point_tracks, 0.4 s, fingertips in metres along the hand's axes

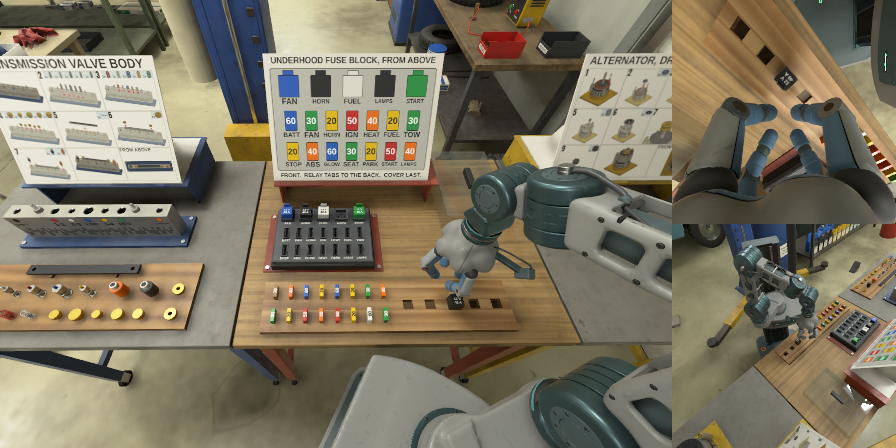R 242 105 621, 0 58 82, -100 1 -1, 32, tips 0 -26 157, 25 0 157, 0 26 158, -26 0 157. Base. Head 29 54. Camera 676, 0 -58 -81
0: (468.3, 242.6, 0.523)
1: (459.4, 271.4, 0.621)
2: (435.1, 271.7, 0.620)
3 thumb: (0.000, -0.026, 0.157)
4 index: (0.025, 0.000, 0.157)
5 middle: (0.000, 0.026, 0.158)
6 ring: (-0.026, 0.000, 0.157)
base: (0.000, 0.000, 0.000)
head: (0.505, 0.950)

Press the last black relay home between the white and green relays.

0: (484.8, 264.8, 0.522)
1: (473.6, 290.6, 0.620)
2: (449.1, 290.9, 0.619)
3 thumb: (0.000, -0.026, 0.158)
4 index: (0.026, 0.000, 0.158)
6 ring: (-0.026, 0.000, 0.158)
